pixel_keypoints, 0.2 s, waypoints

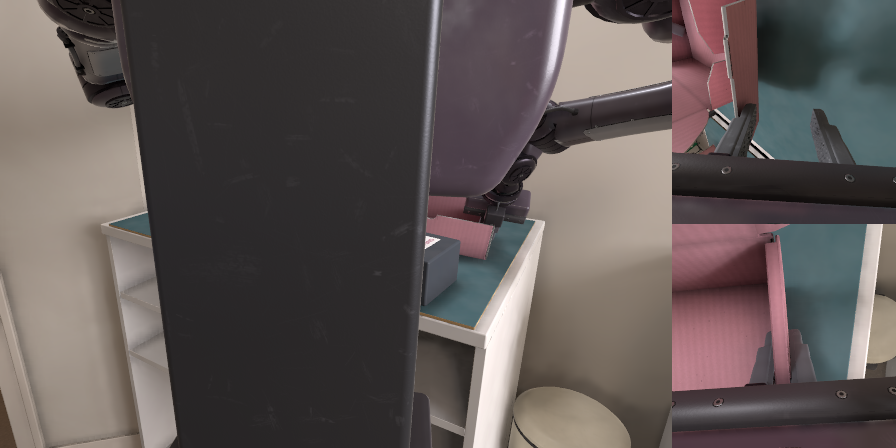R 310 17 915, 8 60 80, 95 20 -25, 9. L -28 -99 994, 63 72 29, -74 45 49, 52. Base. Camera 343, 1 -95 -32

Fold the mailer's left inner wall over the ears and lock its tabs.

R653457504640511502652514504 L469373484496446488522413479 B500500500
